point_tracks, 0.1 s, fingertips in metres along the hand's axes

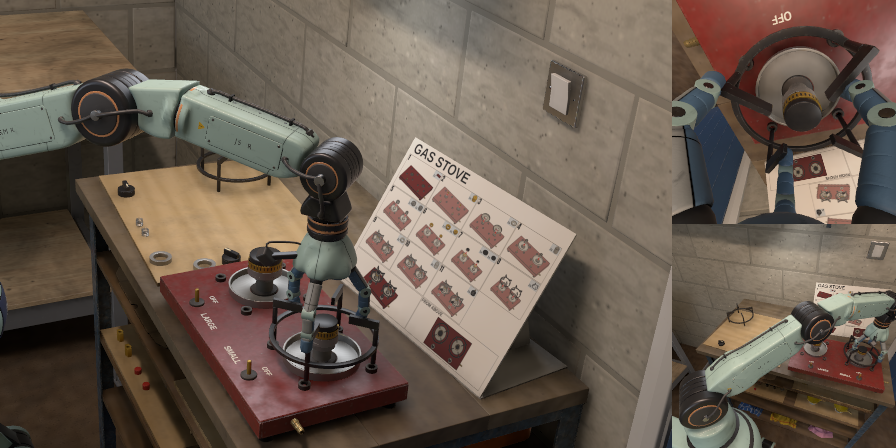R -23 145 1576, -7 89 46, 30 -42 86, 110, tips 0 -68 149, 51 32 149, -51 32 149. Base. Camera 988, 7 -89 -46
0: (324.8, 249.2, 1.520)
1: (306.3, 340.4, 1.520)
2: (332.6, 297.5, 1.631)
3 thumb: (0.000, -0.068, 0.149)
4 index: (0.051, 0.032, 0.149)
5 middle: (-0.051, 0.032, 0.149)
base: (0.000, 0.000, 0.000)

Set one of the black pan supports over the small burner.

0: (323.6, 253.9, 1.524)
1: (306.9, 342.2, 1.531)
2: (330.8, 303.6, 1.629)
3 thumb: (0.000, -0.042, 0.151)
4 index: (0.041, 0.013, 0.149)
5 middle: (-0.042, 0.016, 0.149)
